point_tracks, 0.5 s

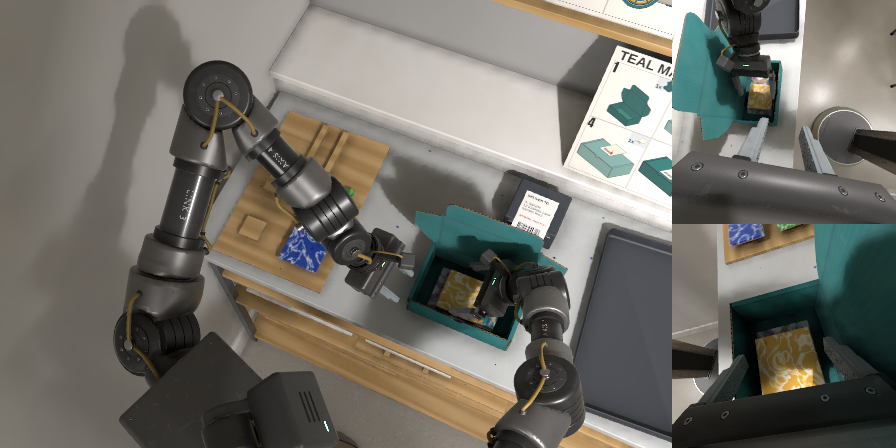R 280 139 1579, -52 9 85, 45 -82 36, 105. L 116 110 1349, 51 43 75, -51 85 -15, 44. Base. Camera 1574, -5 -43 -90
0: (505.5, 286.9, 1.477)
1: (453.9, 312.7, 1.556)
2: (476.3, 263.5, 1.602)
10: (367.4, 256.6, 1.260)
11: (389.6, 297.7, 1.344)
12: (406.7, 267.8, 1.354)
base: (0.000, 0.000, 0.000)

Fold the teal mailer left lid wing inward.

0: (510.7, 302.8, 1.411)
1: (452.5, 311.6, 1.501)
2: (490.8, 268.7, 1.533)
10: (365.6, 206.3, 1.355)
11: (382.4, 250.4, 1.438)
12: (397.0, 223.0, 1.455)
